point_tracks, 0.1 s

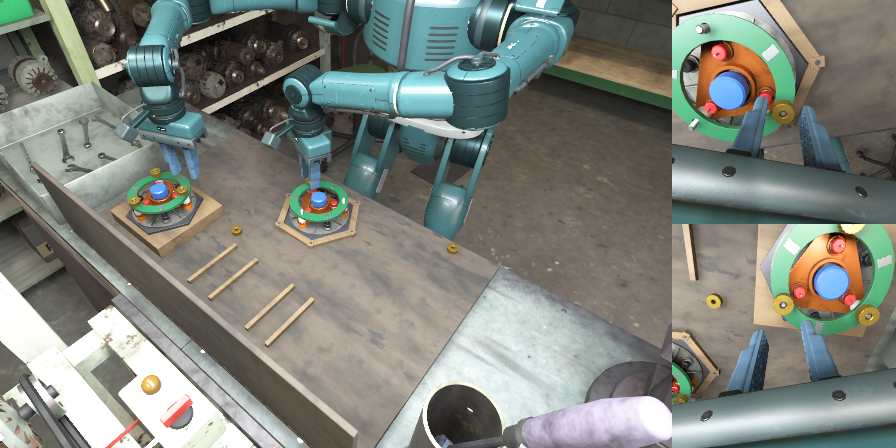R -294 -106 826, 0 70 71, -95 -22 22, 33. L -54 -98 901, 0 69 72, -46 -64 62, 31. Base. Camera 650, 0 -70 -71
0: (166.5, 114.0, 0.740)
1: (196.1, 171.1, 0.820)
2: (172.4, 165.9, 0.832)
10: (306.5, 128.4, 0.815)
11: (304.3, 169.8, 0.917)
12: (314.6, 183.7, 0.885)
base: (0.000, 0.000, 0.000)

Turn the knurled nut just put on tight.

0: (166.5, 113.9, 0.740)
1: (196.1, 171.1, 0.820)
2: (172.4, 165.9, 0.832)
10: (306.6, 128.4, 0.814)
11: (300.1, 172.2, 0.911)
12: (319.2, 181.3, 0.890)
